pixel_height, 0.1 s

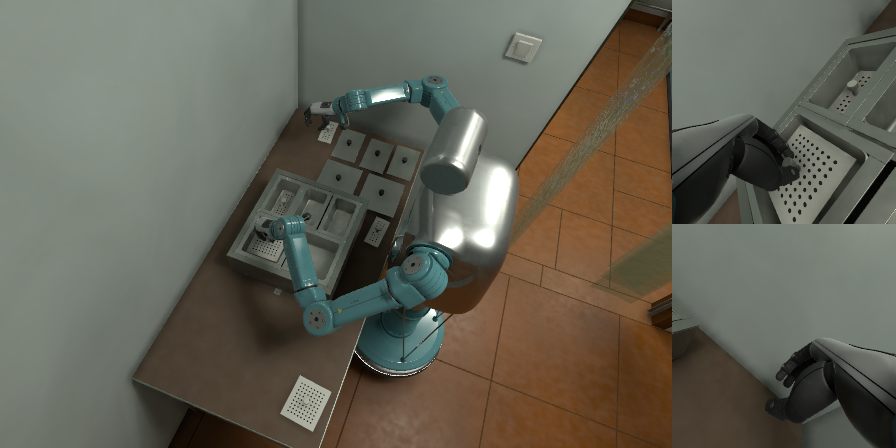R 6 1218 1165, -20 98 8, -91 -21 35, 29, tips 15 25 125, 21 69 126, 4 68 125. L -136 1292 710, 0 100 0, 85 0 -53, 9, tips 16 -35 124, 22 -61 125, 4 -58 125. Base. Camera 1426, 6 86 51, 100 -7 0

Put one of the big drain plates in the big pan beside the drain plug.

R314125208500500500501t500499500i500500500m500500500 L268240111500500500491t502489497i499508497m500503499
